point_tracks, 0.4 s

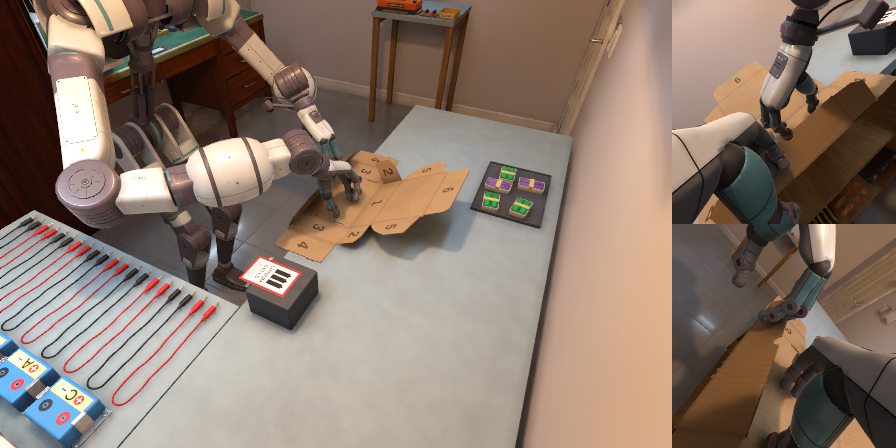R 22 -60 1157, 27 81 52, 55 -58 61, 61, tips 22 18 153, 30 100 154, 6 98 154. L -49 -187 1250, 4 77 63, -75 -40 53, 47, tips 21 -25 153, 30 -91 155, 6 -93 155. Base. Camera 1582, -1 -75 -66
0: (331.0, 165.0, 1.094)
1: (335.0, 210.0, 1.132)
2: (350.2, 194.5, 1.182)
3: (0.022, 0.018, 0.153)
4: (0.030, 0.100, 0.154)
5: (0.006, 0.098, 0.154)
10: (316.4, 126.3, 1.174)
11: (311.2, 158.8, 1.267)
12: (326.9, 165.8, 1.232)
13: (0.021, -0.025, 0.153)
14: (0.030, -0.091, 0.155)
15: (0.006, -0.093, 0.155)
base: (0.000, 0.000, 0.000)

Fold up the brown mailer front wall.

0: (330.9, 167.9, 1.105)
1: (334.0, 212.9, 1.140)
2: (349.2, 197.6, 1.192)
3: (0.021, 0.018, 0.153)
4: (0.032, 0.101, 0.155)
5: (0.006, 0.099, 0.155)
10: (311.2, 113.0, 1.235)
11: (310.6, 147.6, 1.321)
12: (322.2, 152.6, 1.273)
13: (0.021, -0.024, 0.153)
15: (0.005, -0.093, 0.155)
